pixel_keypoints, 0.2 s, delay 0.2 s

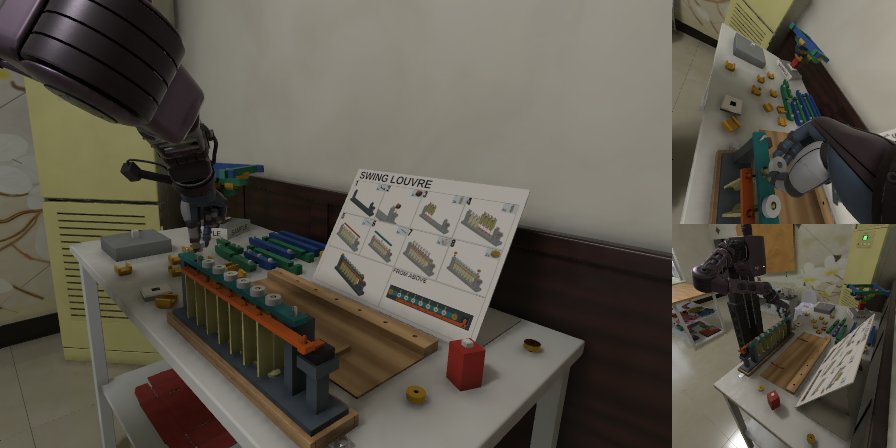R -236 31 700, -2 97 23, -5 -23 97, 13, tips 13 24 104, 20 50 106, 5 50 105, -8 35 48, -18 34 43. Base. Camera 1143, 2 -97 -23

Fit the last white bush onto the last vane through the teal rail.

R359424498361529506364525489t501513496i499493498m500494497r499501499l500500500 B500500500
